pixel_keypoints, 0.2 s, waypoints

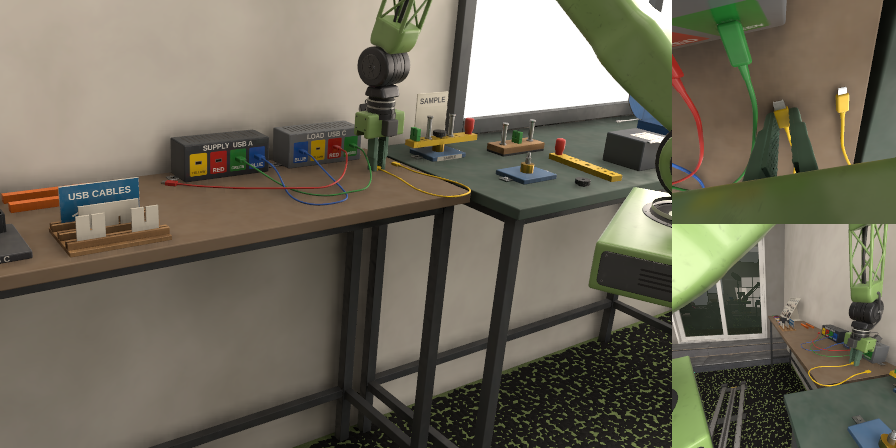R 92 -121 1749, -5 94 35, 78 -18 60, 15. Base. Camera 490, 5 -94 -35

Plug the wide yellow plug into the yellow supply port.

R543340499536418501542416496 B500500500
